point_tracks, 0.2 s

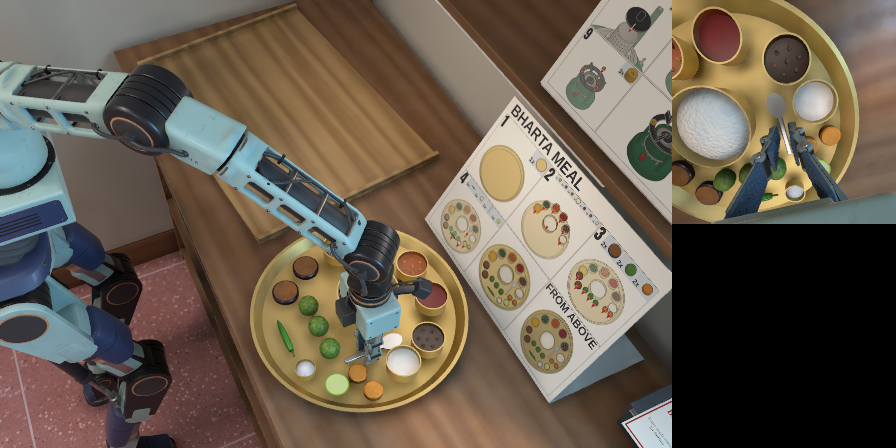R 53 207 1268, 1 60 80, 41 73 -55, 17. Base. Camera 1151, -1 -62 -79
0: (368.2, 310.0, 1.172)
1: (361.9, 337.4, 1.278)
2: (371.5, 355.5, 1.257)
base: (0.000, 0.000, 0.000)

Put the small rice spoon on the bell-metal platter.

0: (368.3, 305.6, 1.162)
1: (362.0, 333.6, 1.268)
2: (371.7, 351.8, 1.247)
